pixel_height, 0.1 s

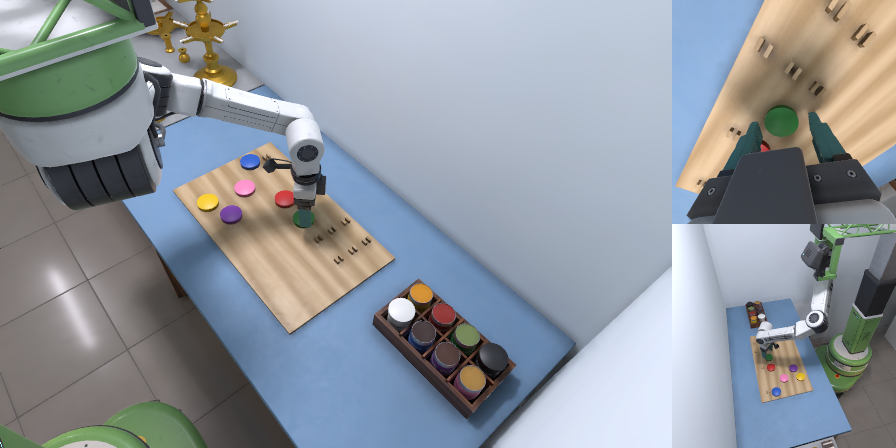R -49 880 748, 0 100 0, -7 0 -100, 68. Base. Camera 935, 2 78 63, 100 -3 0

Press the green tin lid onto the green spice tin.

R303208053500500500500 B500500500
